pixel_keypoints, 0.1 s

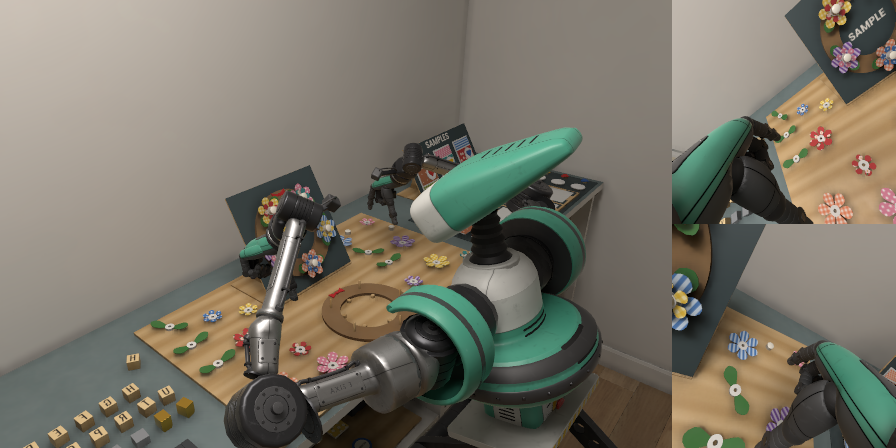R 132 -31 1580, 2 89 46, -54 -37 75, 72, tips 15 -12 123, 15 105 124, 6 44 74, -10 40 66, -21 39 60. L -125 117 1079, 2 89 45, 75 29 -60, 72, tips 15 12 123, 15 -105 124, 6 -44 75, -10 -40 66, -21 -39 60. Base. Camera 829, -2 -89 -45

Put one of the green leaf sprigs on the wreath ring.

R544428501552492505536478498t500510502i500484500m500500501r500501501l500500500 L428511504446602508420582499t500490502i500516500m500500500r500500500l500501500 B500500500
